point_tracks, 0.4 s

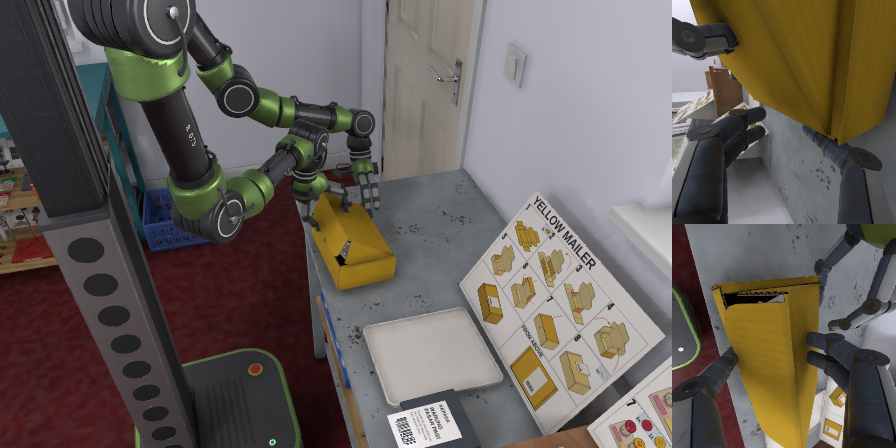R -5 -27 1382, 52 55 65, 80 -58 -14, 69, tips 0 -56 147, 12 30 144, -12 30 143. L 92 -40 1443, 16 92 -34, -5 36 93, 40, tips 0 29 145, 12 -28 147, -12 -28 146. Base. Camera 977, -3 -77 -63
0: (307.2, 184.0, 1.304)
1: (319.2, 222.5, 1.389)
2: (347.3, 202.0, 1.376)
3: (0.000, -0.056, 0.147)
4: (0.012, 0.030, 0.144)
5: (-0.012, 0.030, 0.143)
10: (361.5, 168.0, 1.485)
11: (368.4, 212.4, 1.471)
12: (370.9, 203.7, 1.415)
13: (0.000, 0.029, 0.145)
14: (0.012, -0.028, 0.147)
15: (-0.012, -0.028, 0.146)
base: (0.000, 0.000, 0.000)

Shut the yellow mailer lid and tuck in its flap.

0: (308.6, 182.8, 1.303)
1: (320.6, 220.7, 1.386)
2: (345.2, 203.9, 1.377)
3: (0.000, -0.044, 0.148)
4: (0.012, 0.022, 0.144)
5: (-0.012, 0.022, 0.144)
10: (365.3, 167.8, 1.488)
11: (372.0, 212.0, 1.474)
12: (374.7, 203.5, 1.419)
